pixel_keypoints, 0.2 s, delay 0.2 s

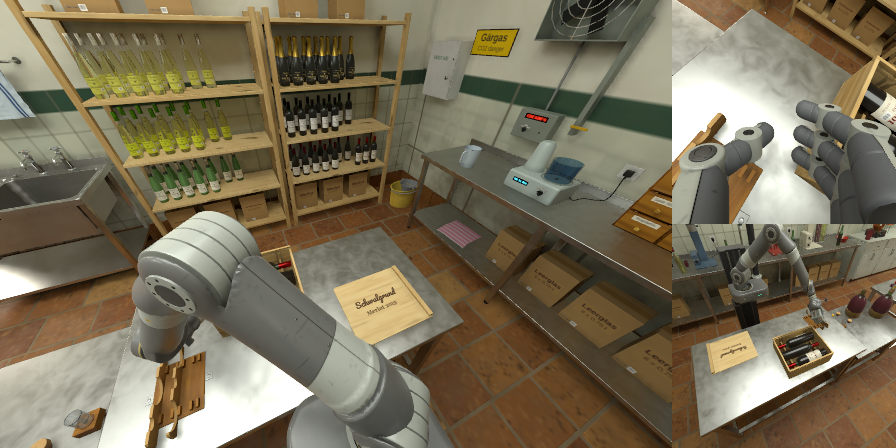R -512 328 752, -42 25 87, 61 -64 47, 21, tips 0 -24 176, 30 22 178, 0 21 178, -30 21 178. Base. Camera 891, 0 -77 -64

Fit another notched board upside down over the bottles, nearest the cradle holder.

R317703419329699438346683437t500500500i500500500m500500500r500500500 B500500500
